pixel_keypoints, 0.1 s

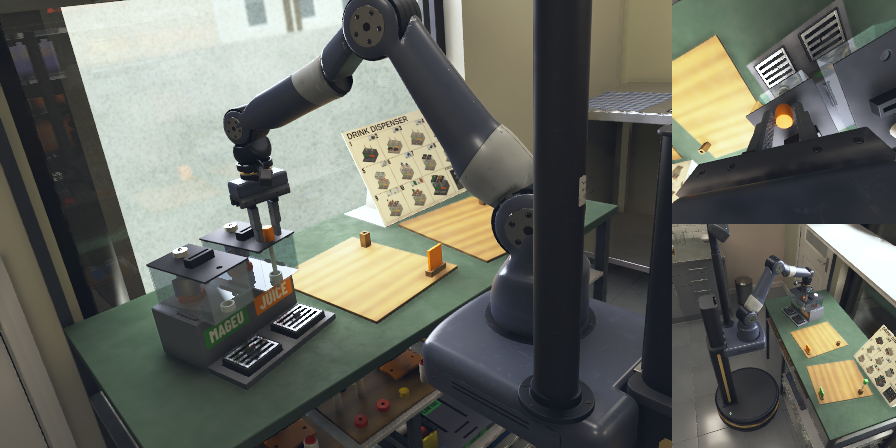R -138 17 1106, 13 92 37, -79 32 -53, 31. Base. Camera 620, -13 -92 -37

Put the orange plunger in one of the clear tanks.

R421426500443504501420517498 B500500500
